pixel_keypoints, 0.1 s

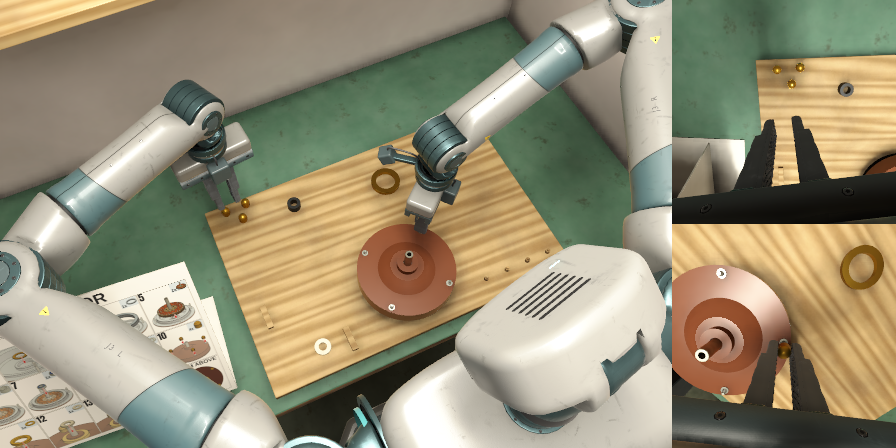R 168 -4 1146, 2 46 89, 44 -80 40, 16. L -200 -47 1098, 3 45 89, 86 -46 21, 21. Base. Camera 1128, -3 -45 -89

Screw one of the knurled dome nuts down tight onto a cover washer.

R592454511583505512587493507 L377407500 B500500500
